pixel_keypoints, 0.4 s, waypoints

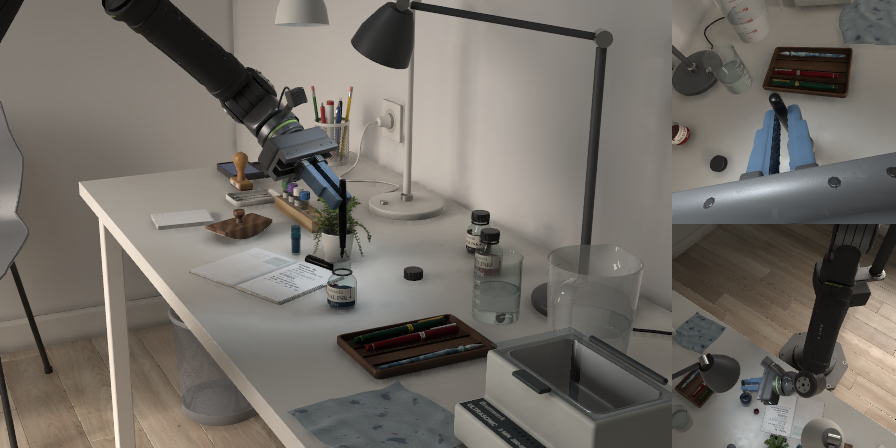R 3 -38 1491, 62 71 -35, -67 23 -71, 10. Camera 596, 0 -95 -31

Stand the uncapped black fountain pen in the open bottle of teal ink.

R452425510506506508496511513
